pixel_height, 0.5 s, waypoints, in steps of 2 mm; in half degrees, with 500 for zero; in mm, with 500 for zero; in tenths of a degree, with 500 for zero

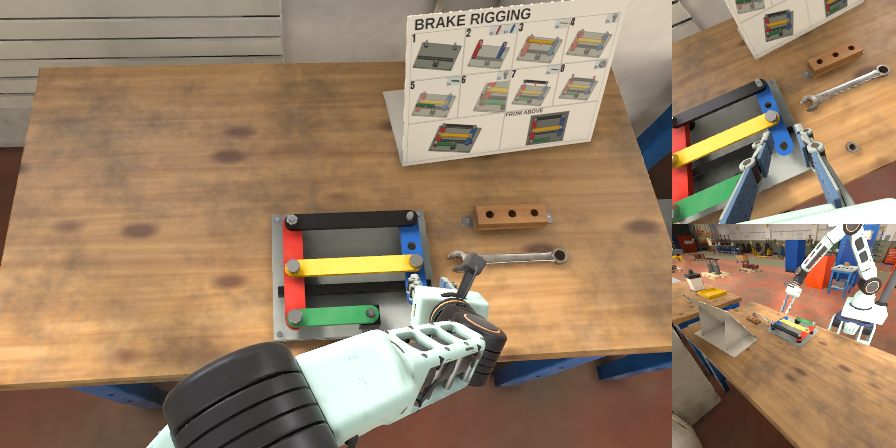R 204 861 271, 5 84 54, 100 0 -10, 38. Base. Camera 1812, 5 91 40, 100 -5 0

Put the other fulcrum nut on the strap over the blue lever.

R497332454535490498500
